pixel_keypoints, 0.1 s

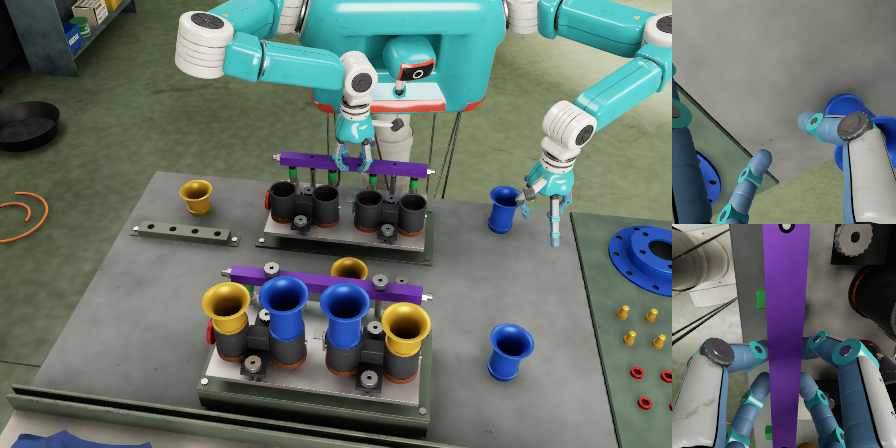R 38 -132 1279, -1 73 68, -80 41 -45, 27, tips 0 -19 122, 21 0 122, 0 21 122, -21 0 122. L 412 -22 1194, 0 72 70, -100 2 -3, 34, tips 0 24 123, 96 0 109, 0 -23 123, -96 0 109. Base. Camera 916, 0 -72 -69

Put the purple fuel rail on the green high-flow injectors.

R518340503522406500511415505t500532475i457500460m500457459r544500458 L716413500687483500715482500t500500500i500500500m500500500r501500501 B500500500
